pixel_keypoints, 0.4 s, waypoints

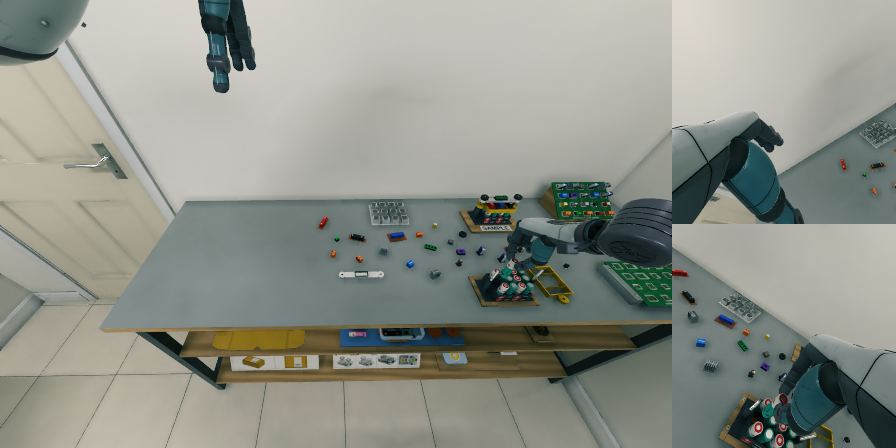R 463 92 616, 0 72 70, -3 -70 72, 3, tips 21 42 152, 24 74 154, 9 56 78. L -168 -258 398, 0 72 70, 2 70 -72, 119, tips 21 14 152, 30 -130 154, 6 -130 154. Base. Camera 646, 0 -72 -70

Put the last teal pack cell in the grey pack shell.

R706506503679557510676550500t503516496i503485495m500500500 L372123498 B500500500
